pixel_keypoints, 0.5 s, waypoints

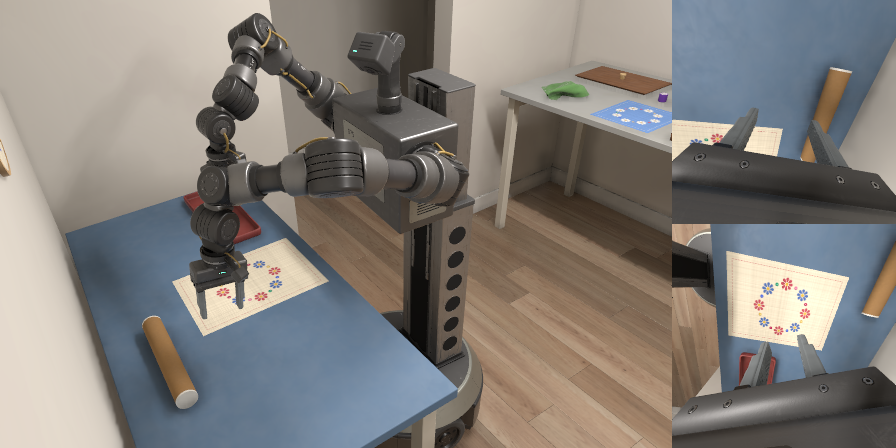R -261 -52 1337, 7 84 54, -57 48 -66, 37. L -248 181 1163, -4 87 49, -88 20 -44, 70. Base. Camera 923, -7 -84 -54

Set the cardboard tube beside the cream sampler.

R365420540384481522364481554 L358577524337652515376638520 B500500500
